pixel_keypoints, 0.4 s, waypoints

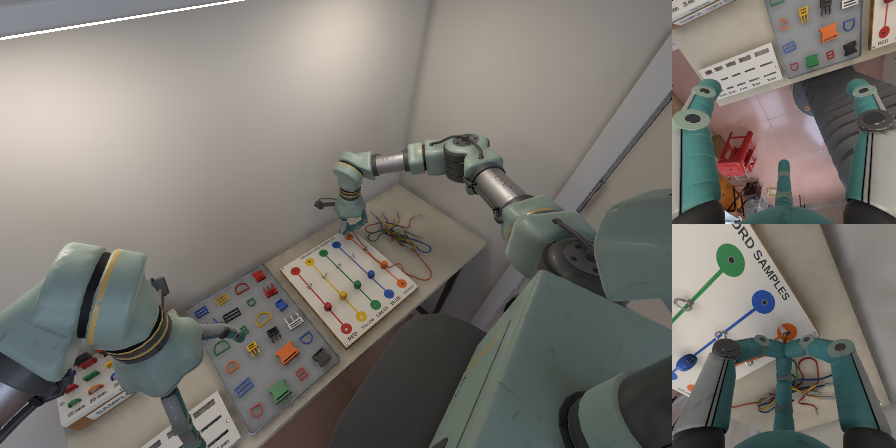R 41 18 973, 1 68 73, 43 -66 61, 0, tips 0 -7 134, 6 5 134, -7 4 132. L -204 223 434, 1 69 73, 62 -57 54, 142, tips 0 82 147, 71 -41 147, -71 -41 147. Base. Camera 1537, -1 -69 -73

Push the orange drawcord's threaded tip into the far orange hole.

R514464498510508498513502498t500506497i493495494m504497497 L320682501402666501302810501 B500500500
